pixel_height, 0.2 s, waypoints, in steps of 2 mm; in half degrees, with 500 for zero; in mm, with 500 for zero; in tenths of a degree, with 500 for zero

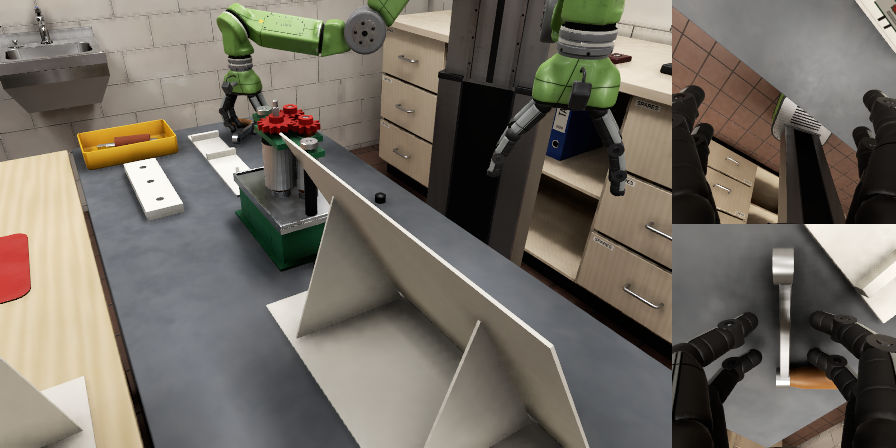R -239 469 1264, -1 100 -2, -96 0 27, 42, tips 18 -29 147, 18 29 147, -18 29 147, -18 -29 146. L 284 285 598, 0 100 0, -93 0 37, 126, tips 18 74 147, 18 -74 147, -18 -74 147, -18 74 147. Base. Camera 1345, 0 52 85, 100 1 0

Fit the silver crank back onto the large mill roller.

R244118447501495499501t500500500i500500500m500499500r500500500 L554170530500500500500
